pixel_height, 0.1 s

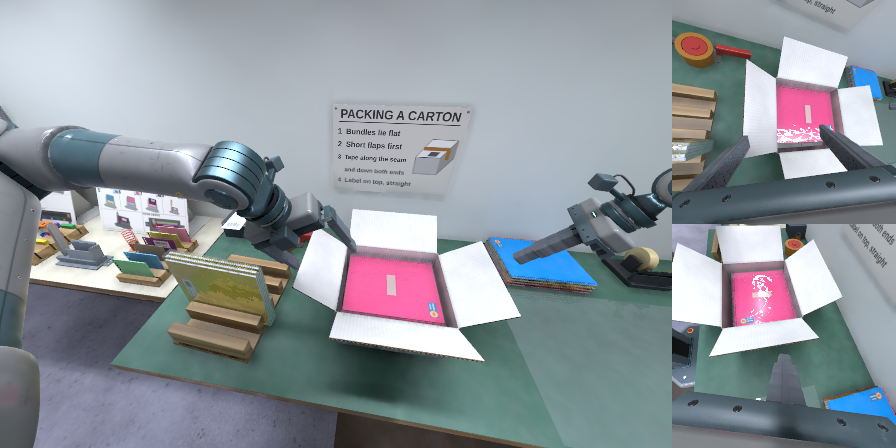R 437 393 399, -48 84 25, 46 0 89, 0. L -31 354 368, 41 85 32, 91 -42 -4, 128. Base. Camera 637, 0 59 80, 100 0 0

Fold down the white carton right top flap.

R501261256493489484500 L321254283500500500501 B500500500
